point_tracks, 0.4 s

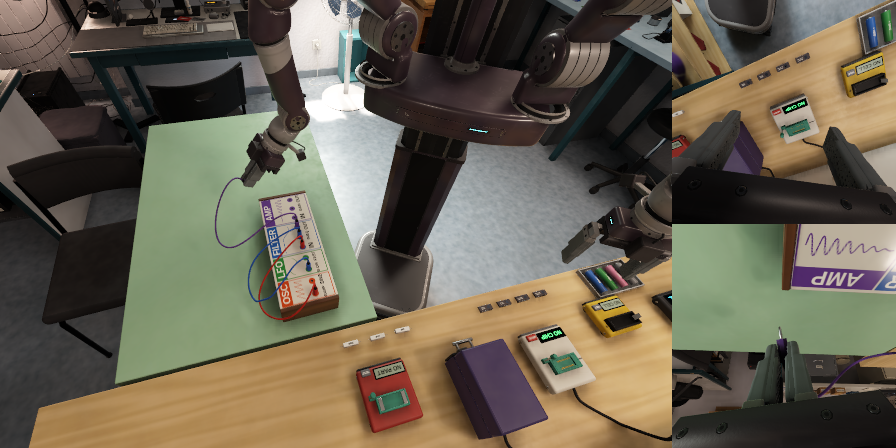R -236 -119 856, -61 63 48, 46 78 -42, 10. L 494 73 599, -4 60 80, 95 27 -16, 94. Base. Camera 765, 4 -61 -79
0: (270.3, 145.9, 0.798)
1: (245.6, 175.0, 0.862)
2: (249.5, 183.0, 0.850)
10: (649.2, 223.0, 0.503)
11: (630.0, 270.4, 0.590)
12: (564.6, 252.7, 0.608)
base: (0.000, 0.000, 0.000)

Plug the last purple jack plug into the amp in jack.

0: (302.4, 158.2, 0.797)
1: (269.8, 181.9, 0.852)
2: (271.4, 187.8, 0.843)
10: (649.6, 223.2, 0.503)
11: (630.3, 270.6, 0.590)
12: (564.9, 252.9, 0.608)
